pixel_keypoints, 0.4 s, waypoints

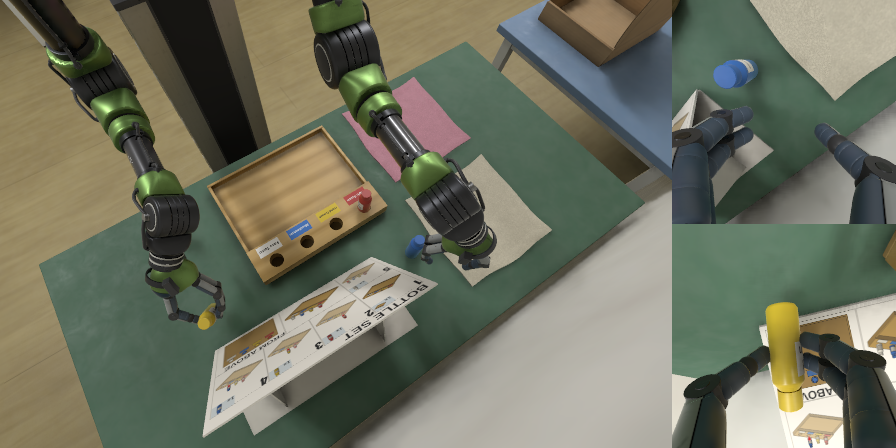R -270 190 743, 38 77 51, 87 -48 7, 25, tips 0 -20 145, 12 22 146, -12 22 147. L 239 76 748, -1 39 92, 95 28 -11, 60, tips 0 39 146, 12 -38 146, -12 -38 146. Base. Camera 844, 1 -39 -92

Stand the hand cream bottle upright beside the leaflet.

R348551573374626519386615523t500516494i500485495m500485495 L631523500631561499591543500t500500499i500499500m500499500 B500500500
